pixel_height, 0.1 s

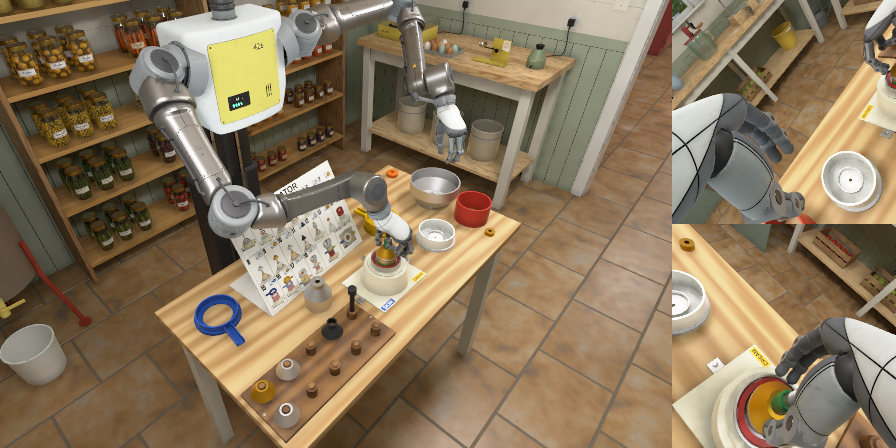R 147 842 940, -15 96 25, 90 24 -37, 49, tips 13 18 134, 25 83 135, 7 83 135, -11 44 71. L 334 689 1194, 1 100 0, -37 0 93, 42, tips 14 -21 134, 26 -80 135, 7 -80 135, -11 -44 71. Base. Camera 971, -1 63 78, 100 1 0

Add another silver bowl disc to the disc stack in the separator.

R389241148500500500499t500500500m500500500r500500500 L444154282500500500501t500500500i500500500m500500500r500500499 B500500500
